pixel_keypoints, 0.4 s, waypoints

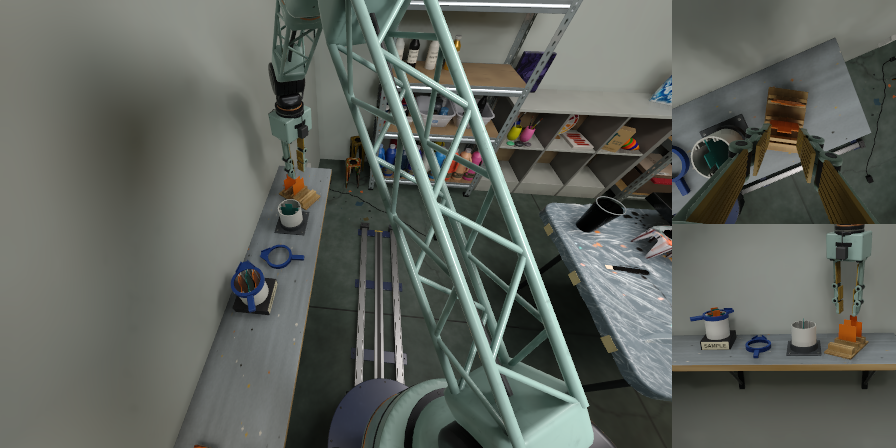R -156 -217 998, -4 60 80, 60 -63 50, 44. Camera 802, 0 -62 -78

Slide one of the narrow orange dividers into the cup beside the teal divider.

R458390533455433530466420530
